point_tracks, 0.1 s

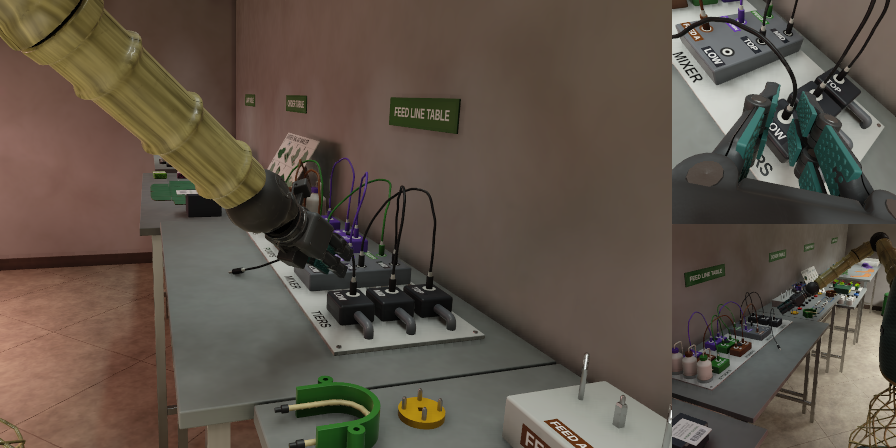R -4 58 924, 43 39 81, 84 15 -52, 21. Camera 378, 4 -97 -22
0: (297.6, 230.9, 0.827)
1: (322.7, 255.5, 0.935)
2: (343.0, 260.0, 0.914)

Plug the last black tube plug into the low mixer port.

0: (285.7, 221.4, 0.848)
1: (314.6, 251.7, 0.950)
2: (333.0, 256.7, 0.926)
